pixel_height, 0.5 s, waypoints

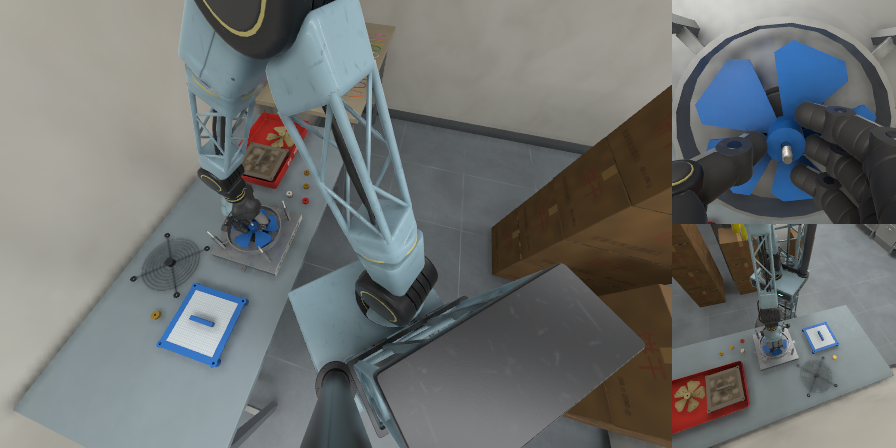R -300 708 397, -4 100 1, -95 -4 30, 29, tips 0 -26 176, 30 17 177, 0 26 179, -30 18 177. Camera 804, 0 87 49, 100 0 0

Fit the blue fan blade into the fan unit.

R252223097500500500508t500495500i500505500m500505499r500505500
